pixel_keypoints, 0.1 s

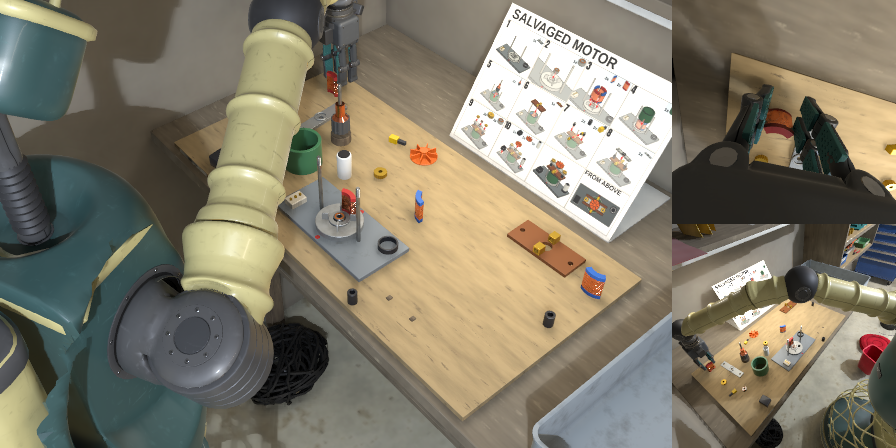R 10 -345 1791, 3 71 70, 61 54 -58, 38. Base. Camera 1068, -3 -71 -70

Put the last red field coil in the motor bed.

R502199498497262496510275499 B500500500
